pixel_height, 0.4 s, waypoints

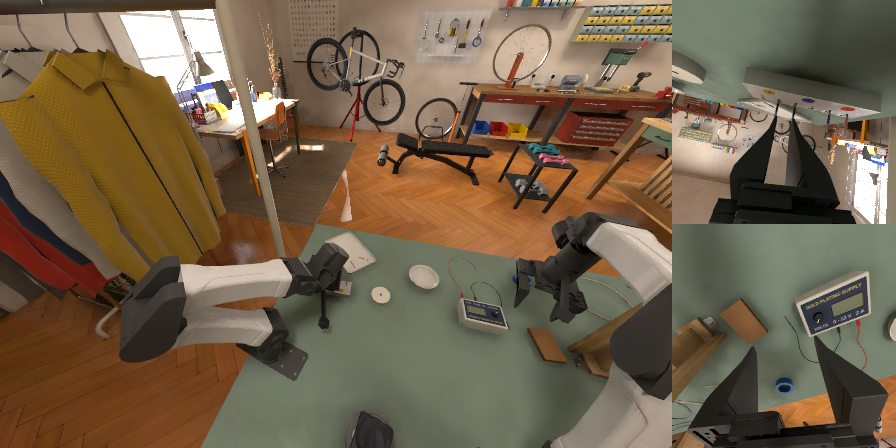R 506 537 292, 0 100 3, -88 -2 47, 75. L -6 601 428, 27 64 72, -95 6 30, 19. Camera 655, 0 65 76, 100 0 0

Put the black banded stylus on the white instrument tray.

L333280053500500499499
